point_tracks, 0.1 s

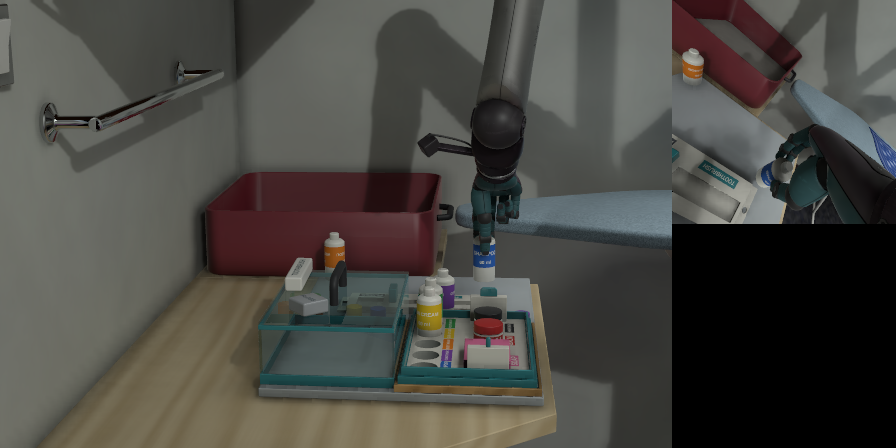R 235 29 1769, 1 97 23, 12 -23 97, 26, tips 14 25 124, 24 66 126, 6 66 125, -9 40 60, -21 40 54. Base. Camera 541, -2 -97 -23
0: (485.0, 166.4, 1.741)
1: (483.8, 244.9, 1.746)
2: (483.5, 237.7, 1.791)
3: (0.014, 0.025, 0.124)
4: (0.024, 0.066, 0.126)
5: (0.006, 0.066, 0.125)
6: (-0.009, 0.040, 0.060)
7: (-0.021, 0.040, 0.054)
base: (0.000, 0.000, 0.000)

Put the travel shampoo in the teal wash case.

0: (476.7, 151.1, 1.675)
1: (476.0, 231.6, 1.687)
2: (475.1, 226.7, 1.718)
3: (0.016, 0.042, 0.120)
4: (0.022, 0.055, 0.123)
5: (0.006, 0.057, 0.122)
6: (-0.010, 0.040, 0.058)
7: (-0.021, 0.041, 0.052)
